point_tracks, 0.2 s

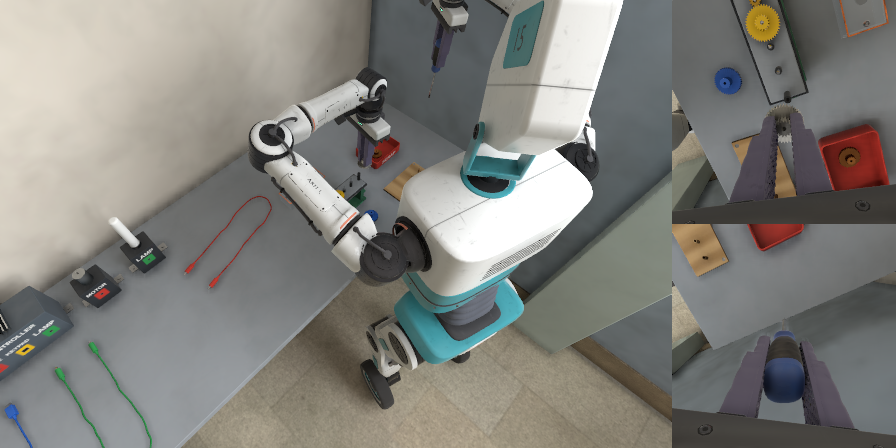R 305 -493 1132, 2 53 85, -22 -82 52, 29. L 84 -189 1103, 1 53 85, -58 -69 44, 14. Base. Camera 1006, -2 -53 -85
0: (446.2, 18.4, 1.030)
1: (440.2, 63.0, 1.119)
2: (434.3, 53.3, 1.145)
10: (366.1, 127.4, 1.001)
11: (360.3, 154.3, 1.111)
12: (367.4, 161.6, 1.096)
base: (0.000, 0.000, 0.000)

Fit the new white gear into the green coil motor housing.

0: (446.1, 18.4, 1.029)
1: (438.4, 60.0, 1.126)
2: (436.0, 56.0, 1.137)
10: (365.8, 127.6, 1.001)
11: (360.4, 154.8, 1.109)
12: (366.7, 161.3, 1.096)
base: (0.000, 0.000, 0.095)
